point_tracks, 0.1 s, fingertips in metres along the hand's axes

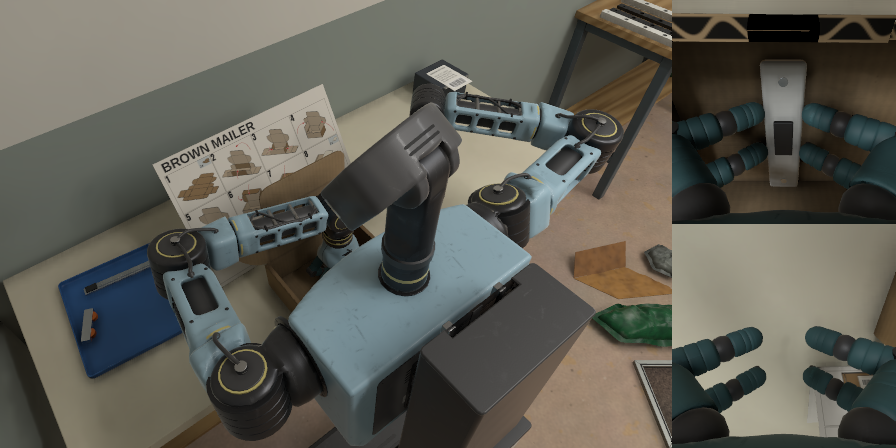R 182 -83 1143, 2 66 75, -79 47 -39, 29, tips 19 -22 109, 19 23 109, -19 23 109, -19 -23 109. L 7 117 1122, 2 66 75, -80 46 -39, 25, tips 19 20 109, 19 -21 109, -19 -21 109, -19 20 109. Base. Camera 1720, -2 -66 -75
0: (420.8, 145.8, 1.052)
1: (422.7, 181.9, 1.152)
2: (407.1, 191.3, 1.133)
3 thumb: (0.019, -0.022, 0.109)
4 index: (0.019, 0.023, 0.109)
5 middle: (-0.019, 0.023, 0.109)
6 ring: (-0.019, -0.023, 0.109)
10: (337.3, 241.3, 1.031)
11: (330.1, 280.3, 1.113)
12: (346.1, 270.2, 1.130)
13 thumb: (0.019, 0.020, 0.109)
14 index: (0.019, -0.021, 0.109)
15 middle: (-0.019, -0.021, 0.109)
16 ring: (-0.019, 0.020, 0.109)
base: (0.000, 0.000, 0.000)

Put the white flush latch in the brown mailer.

0: (420.8, 145.8, 1.052)
1: (422.7, 181.8, 1.152)
2: (407.0, 191.3, 1.133)
3 thumb: (0.019, -0.023, 0.109)
10: (337.3, 237.1, 1.021)
11: (328.0, 278.2, 1.101)
12: (348.1, 265.5, 1.122)
13 thumb: (0.019, 0.028, 0.112)
14 index: (0.019, -0.028, 0.112)
15 middle: (-0.019, -0.028, 0.112)
16 ring: (-0.019, 0.027, 0.112)
